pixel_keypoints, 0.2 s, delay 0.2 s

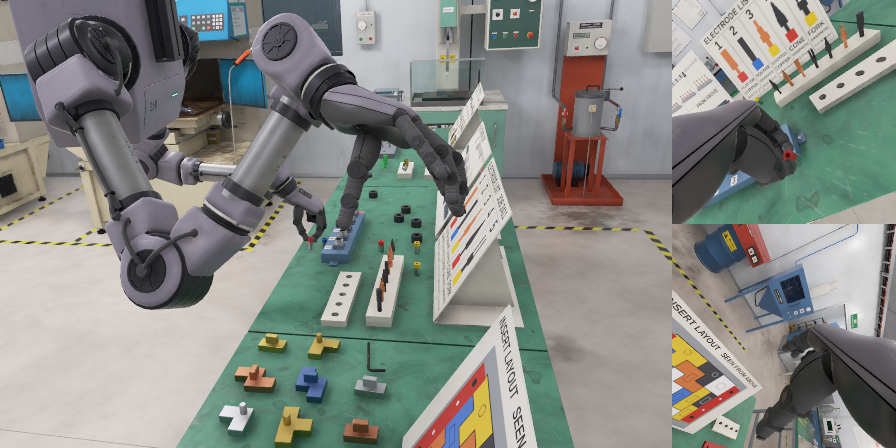R 64 -14 548, 6 97 -23, 94 -13 -33, 96, tips 15 -12 123, 26 105 124, 5 106 125, -16 106 122, -40 102 103. L -68 35 1479, 6 93 38, -99 1 13, 7, tips 15 -32 124, 21 -57 126, 5 -52 124, -11 -40 59, -27 -38 54. Base. Camera 666, -6 -92 -38

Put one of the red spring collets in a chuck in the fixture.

R552318501 L486425548486484546492484547t501491498i499509497m500501499r500499498l500499499 B500500500
